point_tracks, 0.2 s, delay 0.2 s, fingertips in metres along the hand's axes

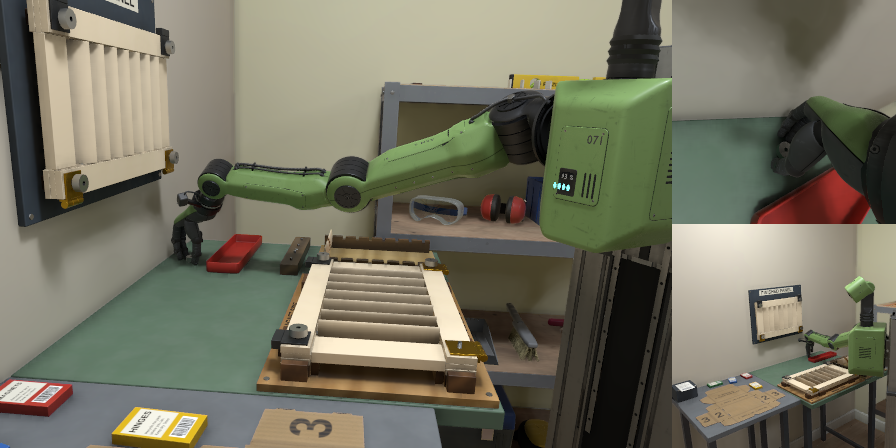R -342 76 1188, -4 97 23, -70 -19 69, 35, tips 15 21 124, 24 71 125, 6 72 125, -10 40 66. Base. Camera 364, 4 -97 -23
0: (186.4, 205.0, 1.160)
1: (194.0, 258.4, 1.169)
2: (182.1, 252.8, 1.207)
3 thumb: (0.015, 0.021, 0.124)
4 index: (0.024, 0.071, 0.125)
5 middle: (0.006, 0.072, 0.125)
6 ring: (-0.010, 0.040, 0.066)
base: (0.000, 0.000, 0.000)

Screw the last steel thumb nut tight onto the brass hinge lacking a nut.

0: (187.8, 204.9, 1.164)
1: (193.9, 257.5, 1.177)
2: (184.9, 253.2, 1.207)
3 thumb: (0.016, 0.027, 0.123)
4 index: (0.024, 0.068, 0.125)
5 middle: (0.006, 0.069, 0.124)
6 ring: (-0.010, 0.040, 0.065)
